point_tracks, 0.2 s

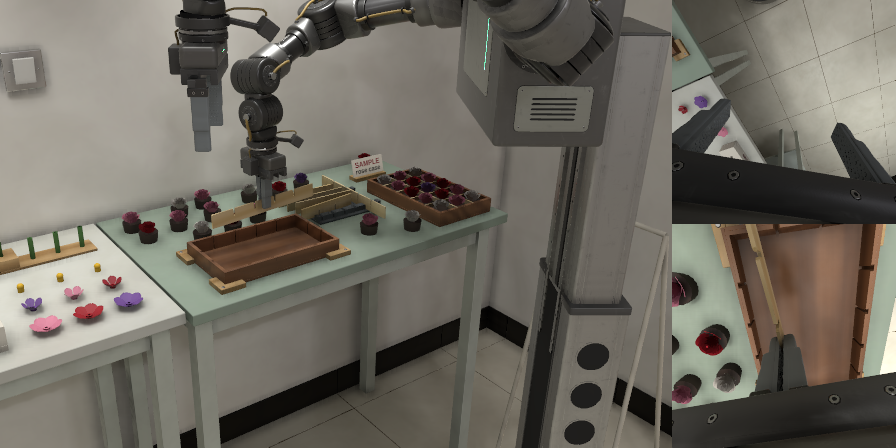R -162 -50 1657, 0 91 41, 67 30 -68, 2. L -173 -130 998, -1 92 40, 2 40 -92, 110. Base. Camera 738, 1 -92 -40
0: (261.6, 150.6, 1.608)
1: (260.9, 199.7, 1.664)
2: (266.8, 202.4, 1.649)
10: (202.9, 38.8, 0.950)
11: (201.3, 142.4, 0.938)
12: (214.9, 115.3, 1.057)
base: (0.000, 0.000, 0.000)

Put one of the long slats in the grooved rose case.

0: (254.3, 162.6, 1.599)
1: (254.5, 211.4, 1.656)
2: (259.1, 214.3, 1.641)
10: (202.9, 38.7, 0.950)
11: (201.4, 142.2, 0.939)
12: (215.0, 115.1, 1.058)
